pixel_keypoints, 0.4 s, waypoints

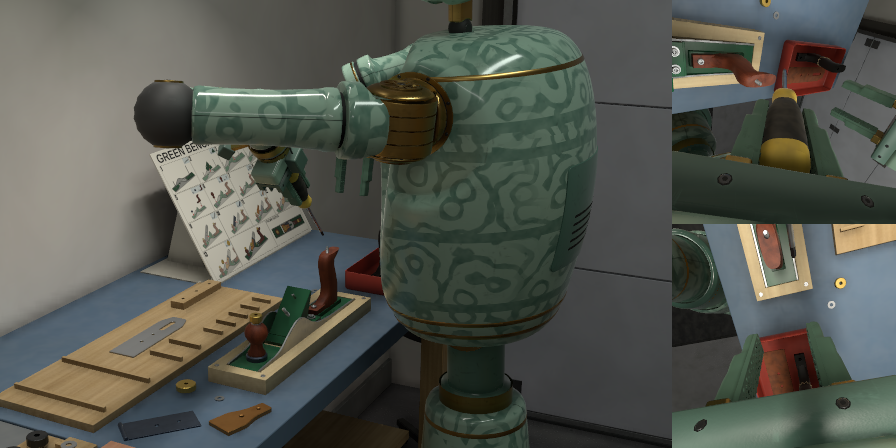R 31 -69 1916, -10 99 11, -89 -14 43, 41. L -66 -59 1774, 32 56 76, 35 -82 45, 29. Base. Camera 1616, 0 -95 -30

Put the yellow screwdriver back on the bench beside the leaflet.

R500339488495424458466418458 L436393501464439501457466504
